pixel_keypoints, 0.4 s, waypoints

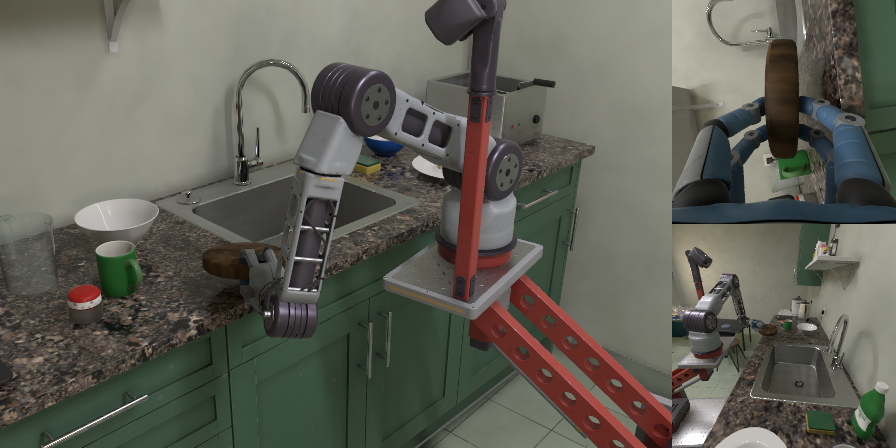R -166 90 1427, -36 -26 90, -3 96 27, 24, tips 19 -21 146, 18 20 145, -18 20 146, -18 -21 146. Camera 900, 1 -92 -40

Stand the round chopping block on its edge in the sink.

R435480568424478572422498562t500527487i500462479m500461478r500539478
